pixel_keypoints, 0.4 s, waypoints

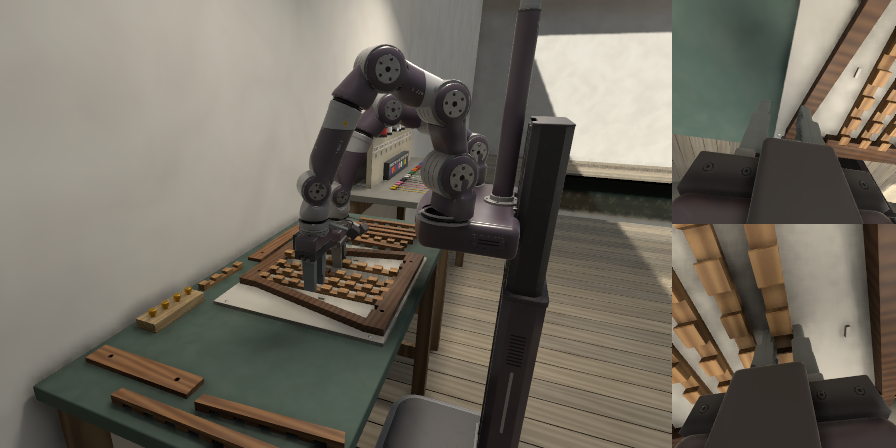R 10 116 1261, 4 91 41, 38 -39 84, 22. L -49 133 938, -1 94 33, 39 -30 87, 34. Base. Camera 566, 1 -94 -33

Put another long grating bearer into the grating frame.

R502506512501562510504559496 L477512499483577499473592499 B500500500
